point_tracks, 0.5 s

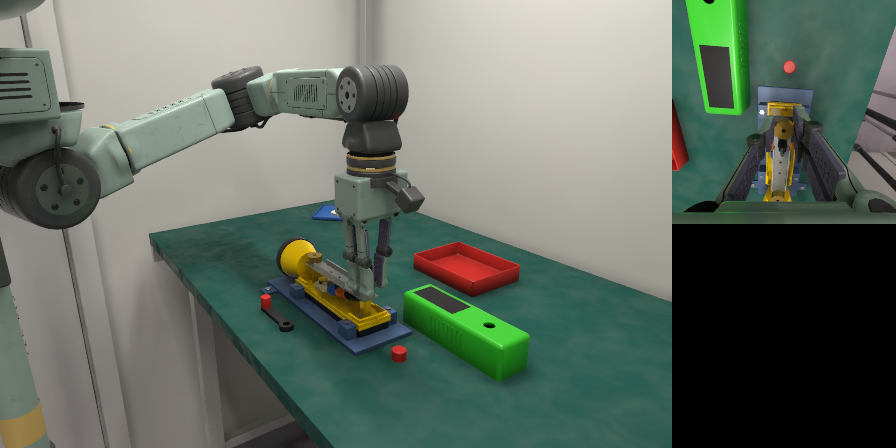R 48 73 687, 2 95 31, -80 20 -56, 22. Base. Camera 376, -2 -95 -31
0: (370.1, 191.8, 0.650)
1: (381.2, 272.3, 0.699)
2: (358.0, 280.1, 0.676)
base: (0.000, 0.000, 0.000)

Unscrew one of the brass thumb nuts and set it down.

0: (386.0, 164.0, 0.678)
1: (393.7, 244.1, 0.724)
2: (376.1, 249.1, 0.706)
